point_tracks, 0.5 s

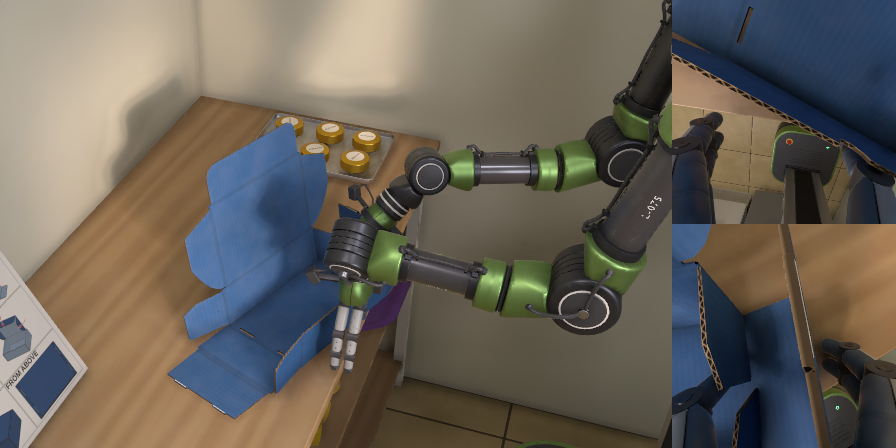R 40 59 1755, -33 55 77, 68 -42 60, 81, tips 0 -50 146, 12 48 147, -12 49 146. L 28 189 1554, -6 84 53, 25 -50 83, 126, tips 0 70 148, 12 -73 146, -12 -74 147. Base. Camera 1094, 4 -81 -59
0: (378.5, 218.8, 1.663)
1: (337.9, 265.6, 1.725)
2: (373.2, 242.2, 1.785)
3: (0.000, -0.050, 0.146)
4: (0.012, 0.048, 0.147)
5: (-0.012, 0.049, 0.146)
10: (356.7, 277.1, 1.490)
11: (361.3, 309.4, 1.615)
12: (340.7, 361.4, 1.494)
13: (0.000, 0.070, 0.148)
14: (0.012, -0.073, 0.146)
15: (-0.012, -0.074, 0.147)
base: (0.000, 0.000, 0.000)

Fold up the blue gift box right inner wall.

0: (378.8, 224.1, 1.670)
1: (342.2, 269.3, 1.737)
2: (372.2, 248.1, 1.788)
3: (0.000, -0.047, 0.146)
4: (0.012, 0.045, 0.147)
5: (-0.012, 0.045, 0.147)
10: (370.1, 262.4, 1.529)
11: (380.6, 295.1, 1.651)
12: (359.5, 345.4, 1.533)
13: (0.000, 0.080, 0.144)
14: (0.012, -0.074, 0.146)
15: (-0.012, -0.075, 0.146)
